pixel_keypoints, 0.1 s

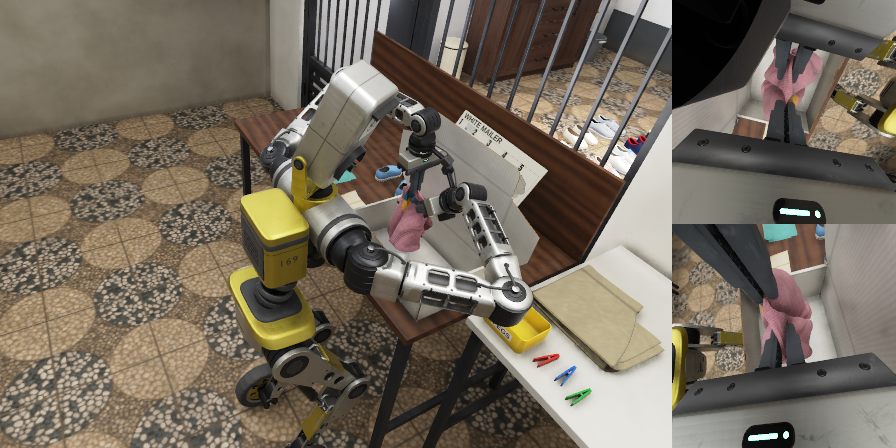R 244 -44 1351, -41 12 91, 87 -27 42, 8. L 223 -103 1341, -1 73 68, -87 33 -37, 3. Base. Camera 1824, 8 -76 -64

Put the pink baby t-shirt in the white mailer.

R611459493581476492591472495 L581386504573445497583440499
